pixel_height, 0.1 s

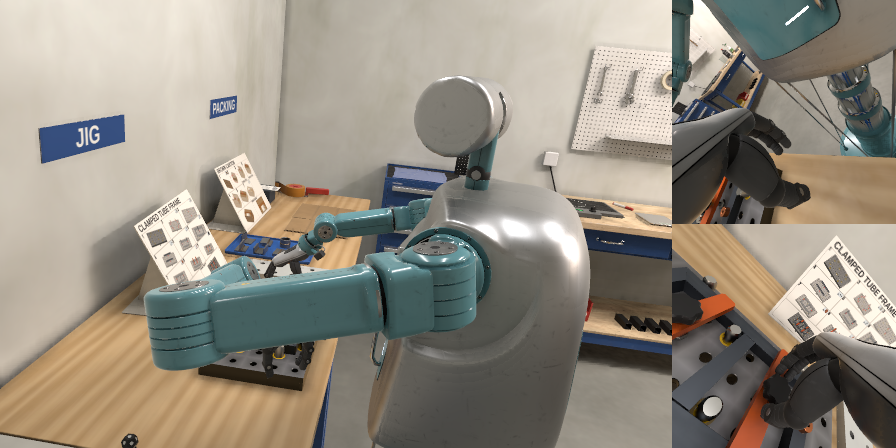R -91 636 1336, 0 100 0, -99 0 13, 43, tips 15 18 124, 24 75 126, 6 76 125. L -42 570 851, 0 100 1, -82 0 -57, 54, tips 16 -12 125, 24 -80 125, 6 -81 125. Base. Camera 733, 3 30 95, 100 -10 0

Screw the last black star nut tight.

R282287097500500500491t500504500i500494500m500495500 L285365163500500500501t500500500i500499500m500500500
